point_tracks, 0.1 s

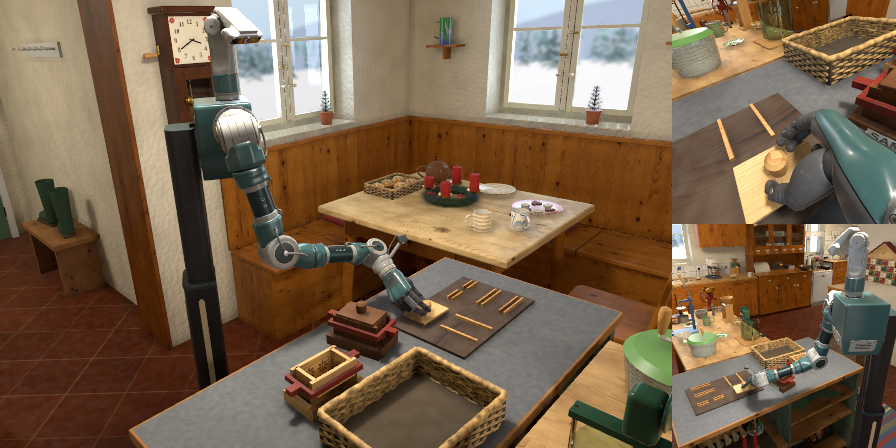R 264 243 1556, 74 65 20, -6 35 -93, 45, tips 15 17 124, 24 77 126, 6 77 125, -10 40 66, -21 39 60. Base. Camera 1632, -4 -94 -35
0: (394.3, 279.0, 1.532)
1: (421.7, 298.7, 1.586)
2: (423.9, 309.5, 1.525)
3: (0.015, 0.017, 0.124)
4: (0.024, 0.077, 0.126)
5: (0.006, 0.077, 0.125)
6: (-0.010, 0.040, 0.066)
7: (-0.021, 0.039, 0.060)
base: (0.000, 0.000, 0.000)

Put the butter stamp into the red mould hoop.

0: (394.6, 279.4, 1.533)
1: (422.0, 299.1, 1.587)
2: (424.2, 309.9, 1.527)
4: (0.024, 0.076, 0.126)
5: (0.006, 0.076, 0.125)
